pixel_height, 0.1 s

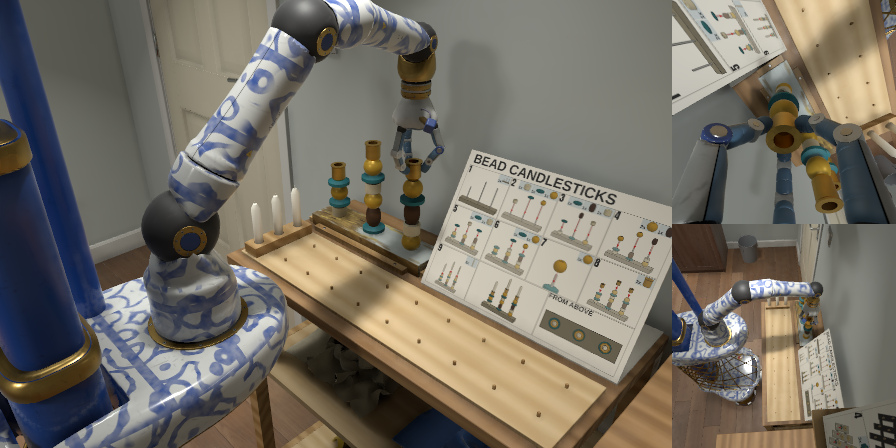R 147 453 1096, 0 100 0, -95 0 33, 28, tips 0 -23 146, 20 11 145, -18 11 147. Base. Camera 688, -2 47 88, 100 4 0

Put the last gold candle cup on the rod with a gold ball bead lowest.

R412164235499558500485t500514494i485492493m519488489
